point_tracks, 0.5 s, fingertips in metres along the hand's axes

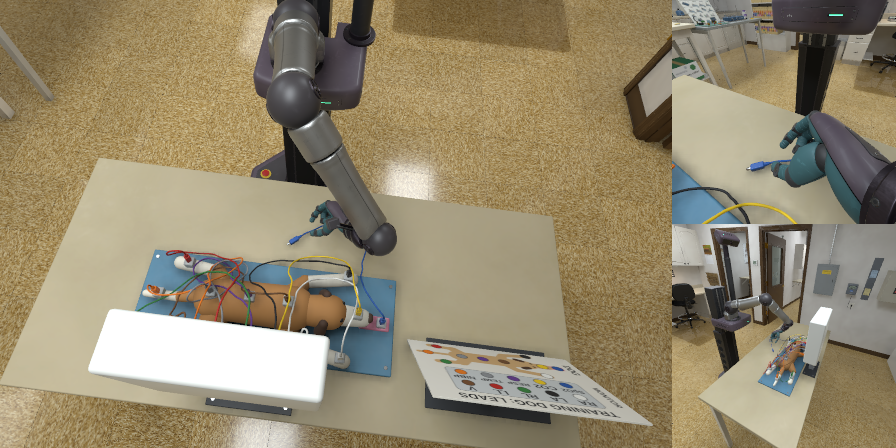R -58 5 1109, -65 37 66, -8 -90 43, 12, tips 15 28 125, 15 66 125, 7 44 74, -10 40 66, -21 39 60. Base. Camera 1079, 5 -44 -90
0: (343.1, 206.5, 1.030)
1: (313.3, 230.3, 1.103)
2: (312.6, 219.3, 1.116)
3 thumb: (0.015, 0.028, 0.125)
4 index: (0.015, 0.066, 0.125)
5 middle: (0.007, 0.044, 0.074)
6 ring: (-0.010, 0.040, 0.066)
7 little: (-0.021, 0.039, 0.060)
base: (0.000, 0.000, 0.000)

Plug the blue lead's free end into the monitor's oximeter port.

0: (333.0, 214.8, 1.055)
1: (304.3, 237.8, 1.127)
2: (303.5, 227.0, 1.140)
5 middle: (0.006, 0.043, 0.074)
